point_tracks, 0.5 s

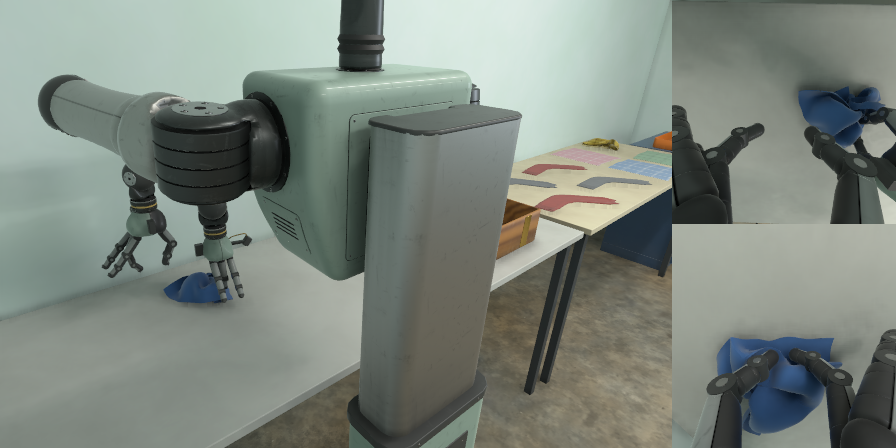R -320 167 1252, 0 93 36, 51 31 -80, 11, tips 0 -15 144, 23 103 129, 0 14 147, -23 103 129. L -470 99 1151, -3 92 39, 80 -20 56, 46, tips 0 33 145, 23 -102 129, 0 -30 146, -23 -99 133. Base. Camera 684, 2 -91 -41
0: (215.6, 243.6, 1.209)
1: (218.2, 280.8, 1.265)
2: (221.6, 285.4, 1.240)
3: (0.000, -0.015, 0.144)
4: (0.023, 0.103, 0.129)
5: (0.000, 0.014, 0.147)
6: (-0.023, 0.103, 0.129)
10: (145.0, 218.2, 1.104)
11: (164.2, 258.5, 1.169)
12: (137.6, 265.0, 1.132)
13: (0.000, 0.033, 0.145)
14: (0.023, -0.102, 0.129)
15: (0.000, -0.030, 0.146)
16: (-0.023, -0.099, 0.133)
base: (0.000, 0.000, 0.000)

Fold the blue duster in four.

0: (214.7, 244.3, 1.214)
1: (218.3, 282.4, 1.265)
2: (220.5, 285.3, 1.248)
3: (0.000, -0.010, 0.145)
5: (0.000, 0.006, 0.147)
10: (145.0, 218.2, 1.105)
11: (164.1, 258.5, 1.169)
12: (137.6, 265.0, 1.133)
13: (0.000, 0.033, 0.146)
14: (0.023, -0.103, 0.129)
15: (0.000, -0.031, 0.146)
16: (-0.023, -0.103, 0.129)
